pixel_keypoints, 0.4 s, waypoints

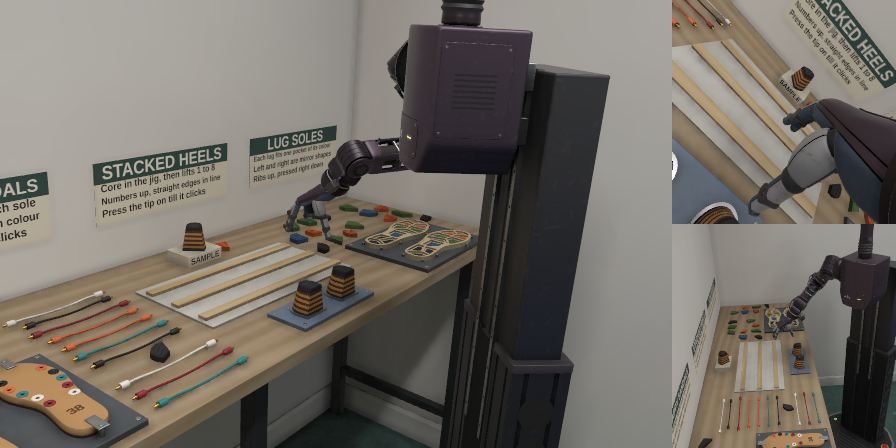R -61 16 1447, -5 95 29, -88 -18 45, 81, tips 13 -11 103, 20 89 104, 5 90 105, -8 34 56, -18 32 50. Base. Camera 601, 5 -95 -30

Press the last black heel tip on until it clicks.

R475413535492495536454483533t500500500i500501500m500500500r500500500l500500500 B500500500
